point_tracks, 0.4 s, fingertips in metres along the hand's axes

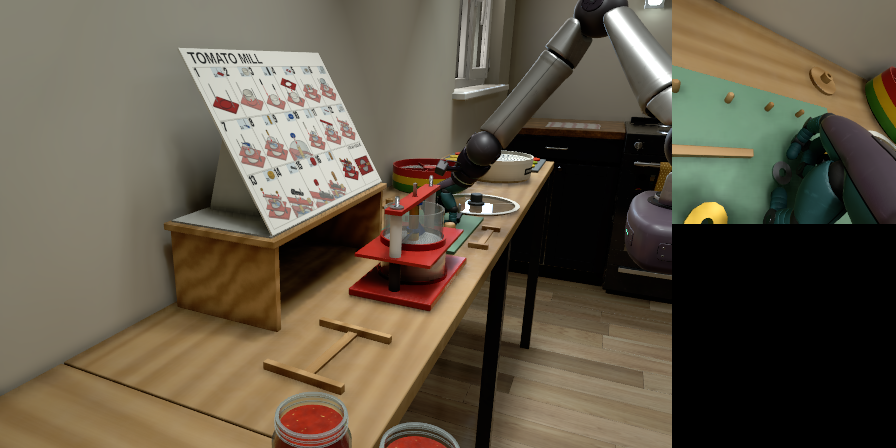R 258 3 1352, 0 96 29, -55 -24 80, 20, tips 17 23 107, 17 71 108, 6 43 74, -10 40 66, -21 39 59. Base. Camera 395, 0 -96 -29
0: (440.2, 177.5, 1.317)
1: (443.0, 226.3, 1.336)
2: (432.0, 222.4, 1.368)
3 thumb: (0.017, 0.023, 0.107)
4 index: (0.017, 0.071, 0.108)
5 middle: (0.006, 0.043, 0.074)
6 ring: (-0.010, 0.040, 0.066)
7 little: (-0.021, 0.039, 0.059)
base: (0.000, 0.000, 0.000)

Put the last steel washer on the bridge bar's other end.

0: (440.2, 177.6, 1.317)
1: (441.7, 226.0, 1.339)
2: (433.2, 223.0, 1.364)
3 thumb: (0.018, 0.028, 0.107)
4 index: (0.017, 0.062, 0.108)
